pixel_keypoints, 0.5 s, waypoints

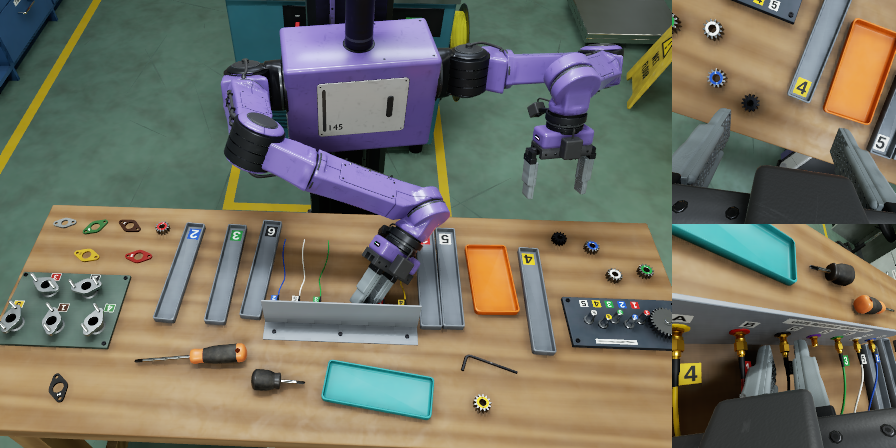R 51 148 1050, -55 83 4, -72 -45 -53, 20. L 421 -69 1076, 5 87 49, -99 9 -7, 94. Base. Camera 950, 0 -63 -78

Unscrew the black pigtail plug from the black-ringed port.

R560526510 L725357500687449500744441500
